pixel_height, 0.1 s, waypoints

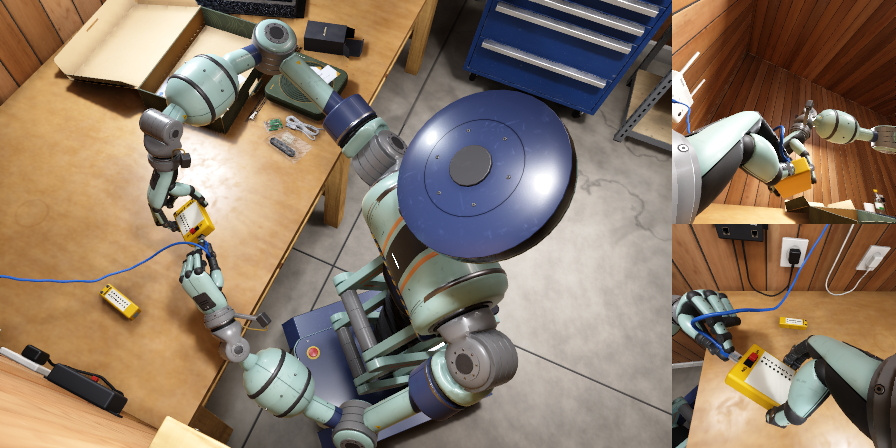R -282 991 538, 47 88 -4, -75 37 -55, 60, tips 15 9 124, 23 84 125, 7 84 125, -10 43 56. L -235 970 450, -15 12 98, 53 85 -3, 0, tips 17 -37 124, 16 -55 125, 7 -45 63, -10 -43 55. Camera 1142, 4 88 46, 100 -4 0

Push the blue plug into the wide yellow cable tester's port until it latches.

R188213150500500500485t503532495i499483498m500485497r500500500 L203245171500500501500t504473487i506527486m500500500r500500500
